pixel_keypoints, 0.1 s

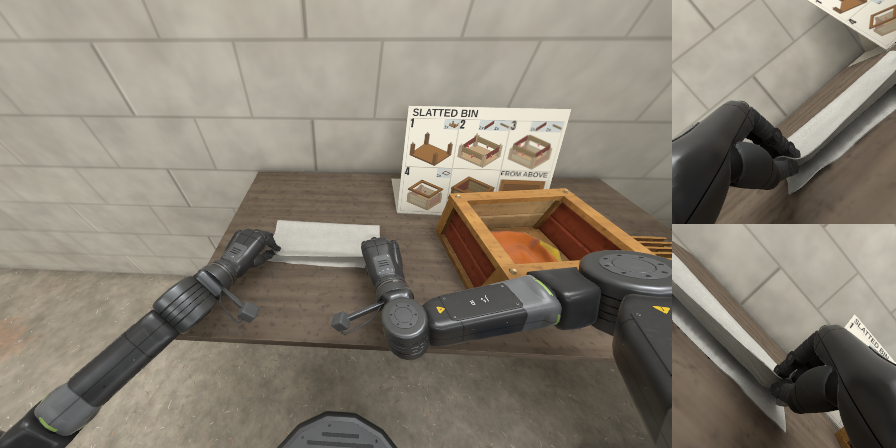R 83 74 552, 6 5 100, -21 -98 6, 0, tips 16 42 124, 24 51 126, 3 45 124, -10 43 56, -22 42 51. L -159 62 566, 24 11 96, -31 95 -3, 0, tips 16 -39 125, 25 -49 125, 6 -47 125, -11 -43 56, -22 -42 51. Base. Head 3 35. Camera 469, -1 -71 -70

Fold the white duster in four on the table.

R538551495t500510495i498495498m502499498r500500501l500500500 L405534496t501486494i497504497m500502497r500500501l501501501 E501500
